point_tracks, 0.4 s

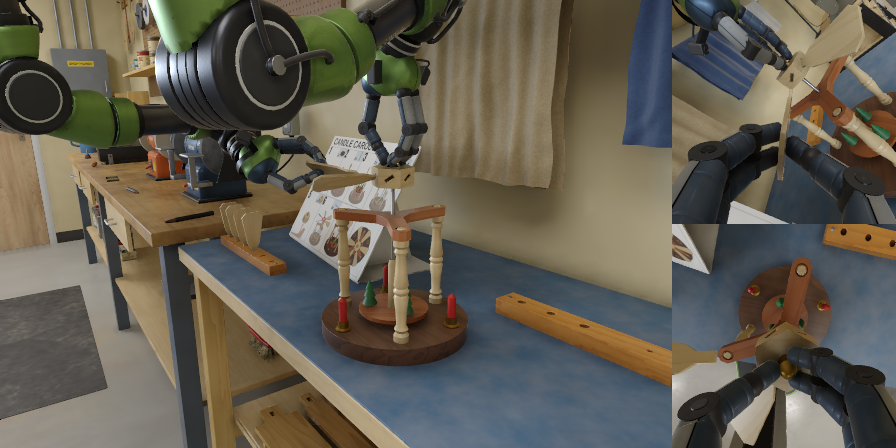R 81 -102 728, 4 97 24, 75 14 -65, 5, tips 0 -11 144, 12 11 146, -12 11 146. L -32 -95 846, 90 20 -39, -30 93 -21, 0, tips 0 8 144, 12 -8 146, -12 -7 146. Base. Camera 361, -3 -97 -24
0: (389.1, 69.2, 0.699)
1: (383.1, 153.8, 0.736)
2: (397.0, 154.5, 0.720)
3: (0.000, -0.011, 0.144)
4: (0.012, 0.011, 0.146)
5: (-0.012, 0.011, 0.146)
10: (257.8, 157.5, 0.892)
11: (314.7, 173.2, 0.844)
12: (318.3, 162.7, 0.848)
13: (0.000, 0.008, 0.144)
14: (0.012, -0.008, 0.146)
15: (-0.012, -0.007, 0.146)
base: (0.000, 0.000, 0.000)

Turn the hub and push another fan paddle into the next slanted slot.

0: (389.3, 69.2, 0.699)
1: (384.6, 153.8, 0.735)
2: (395.7, 154.4, 0.722)
3: (0.000, -0.002, 0.140)
4: (0.012, 0.003, 0.143)
5: (-0.012, 0.004, 0.143)
10: (268.1, 159.1, 0.870)
11: (327.4, 174.4, 0.821)
12: (330.9, 163.6, 0.826)
13: (0.000, -0.006, 0.138)
14: (0.012, 0.002, 0.141)
15: (-0.012, 0.004, 0.140)
